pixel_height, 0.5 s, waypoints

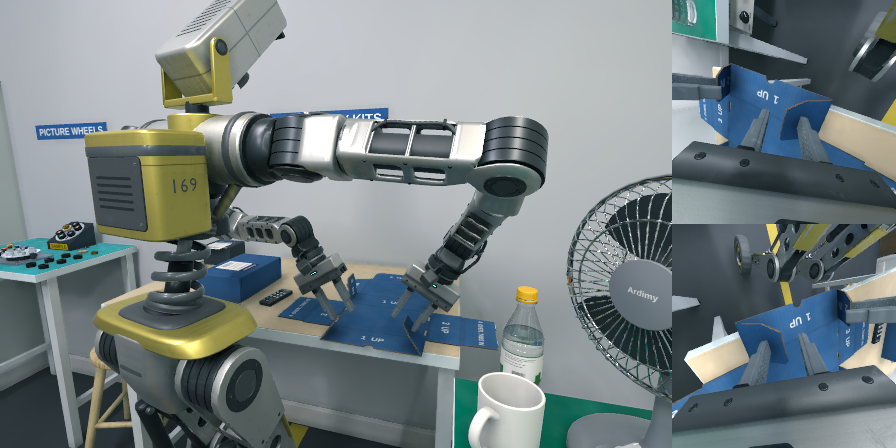R 147 353 745, -49 86 17, -81 -51 28, 40. L 7 353 794, 49 86 -17, -81 51 29, 40. Base. Camera 415, 0 19 98, 100 1 0

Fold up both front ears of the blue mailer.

R398325042502500507499 L346318042498500494500 B500500500
